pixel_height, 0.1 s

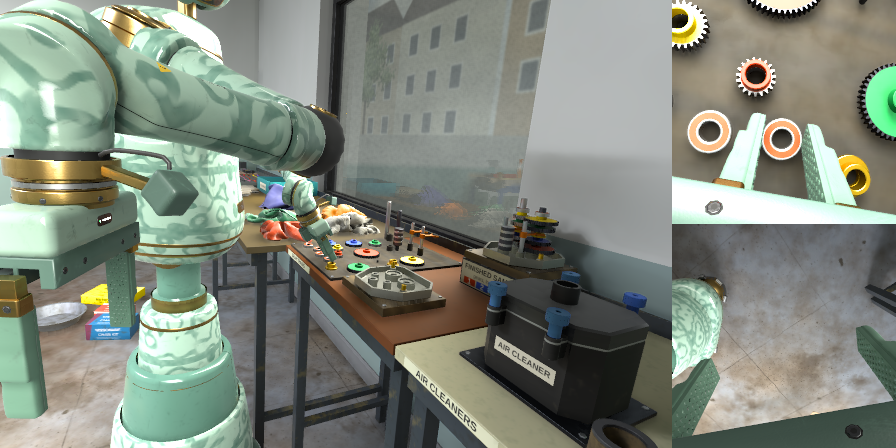R -194 172 270, 0 100 0, 4 0 -100, 110. L -1 318 1031, 45 87 21, 41 0 -91, 30. Base. Camera 338, 1 21 98, 100 -6 0

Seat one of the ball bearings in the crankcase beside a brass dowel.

R083347165 L329252024500500500470 B500500500
